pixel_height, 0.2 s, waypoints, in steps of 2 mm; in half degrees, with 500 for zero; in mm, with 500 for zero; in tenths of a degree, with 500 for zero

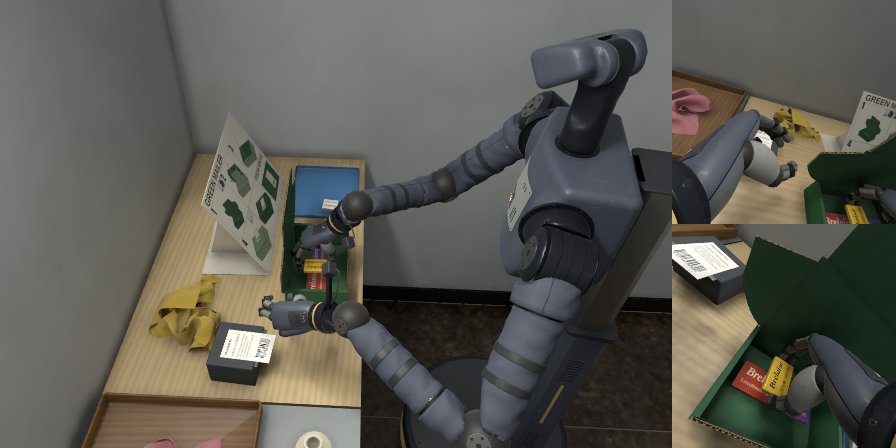R -45 1052 938, 1 100 0, -100 1 4, 55, tips 15 12 124, 24 81 125, 6 82 125, -10 43 56, -22 42 51. L -114 953 743, -24 59 77, 95 0 30, 30, tips 15 -25 124, 23 -69 125, 7 -69 125, -10 -41 66, -21 -39 59. Base. Camera 1949, 1 69 72, 100 -1 0

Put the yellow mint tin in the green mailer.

R314270435500500500485t501518498i499492500m500490498r500500500l500500500 L280299498500500500501t500500500i500500500m500500500r500500500l500500500 B500500500
